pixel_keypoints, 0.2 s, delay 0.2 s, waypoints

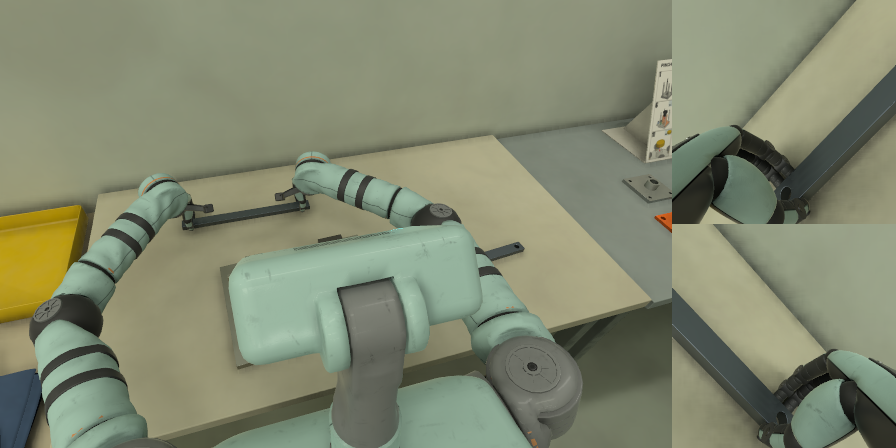R -91 -52 1029, -2 69 72, -27 -70 66, 19, tips 13 24 104, 17 55 105, 3 56 105. L -359 -3 973, -2 69 72, 27 70 -66, 19, tips 13 -25 104, 18 -56 105, 3 -57 105. Base. Camera 1583, 3 -69 -72

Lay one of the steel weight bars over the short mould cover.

R461393453464456462463447453t502518495i500489497m500492498 L335420450349485459349473451t501484495i500512497m500505498 B501500500
